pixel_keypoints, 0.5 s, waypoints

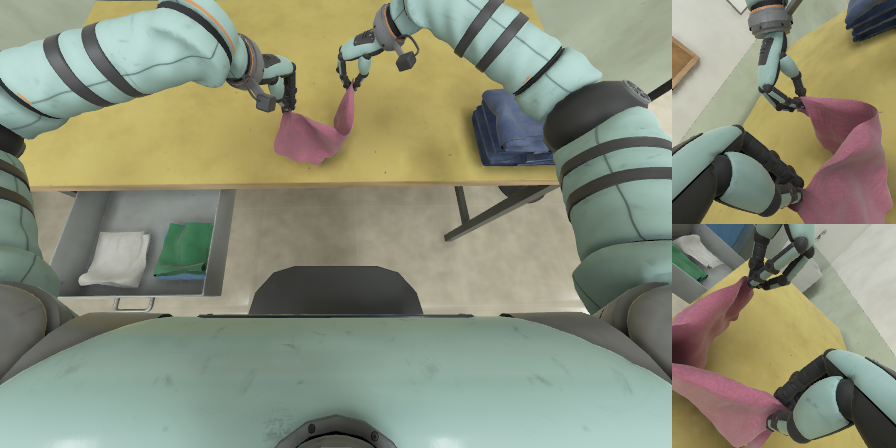R 33 -304 497, -5 31 95, -95 -31 5, 0, tips 9 33 104, 17 42 104, 2 46 105. L -93 -235 442, 3 27 96, -50 84 -22, 0, tips 11 -34 104, 19 -41 105, 3 -40 105. Base. Head 0 63. Camera 1323, 0 -32 -95

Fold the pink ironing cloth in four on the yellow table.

R539171439529278453522272456t508534481i499481489m502489494 L421194476440304483446293483t506467481i496523487m501512493 B500500500 E500499
